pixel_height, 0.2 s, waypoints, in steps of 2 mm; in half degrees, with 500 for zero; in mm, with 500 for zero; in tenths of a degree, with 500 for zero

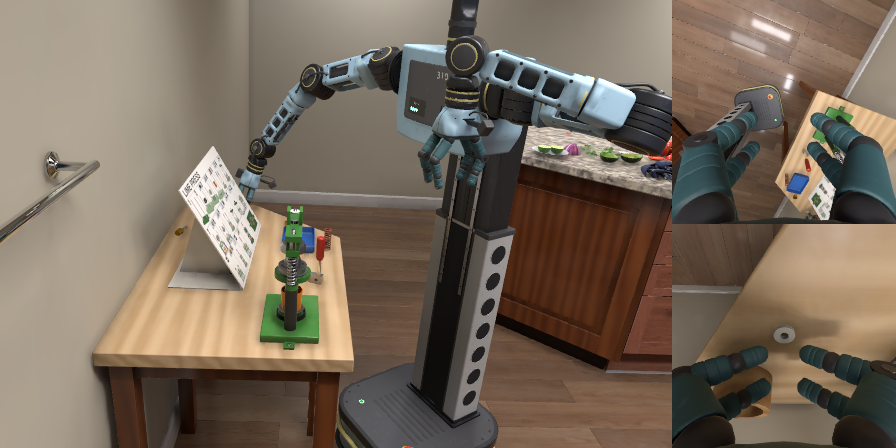R -295 676 1737, -35 94 -3, 7 0 -100, 26, tips 19 -21 109, 19 21 109, -19 21 109, -19 -21 109. L 235 289 948, 1 100 0, -93 1 -37, 54, tips 18 35 131, 19 -35 131, -19 -36 131, -19 35 131. Base. Camera 1455, 2 39 92, 100 -6 0

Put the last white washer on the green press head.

R239205386t500500500i500500500m500500500r500500500 L449176583500500501500t500500499i500499499m500501500r500500500 B500499500
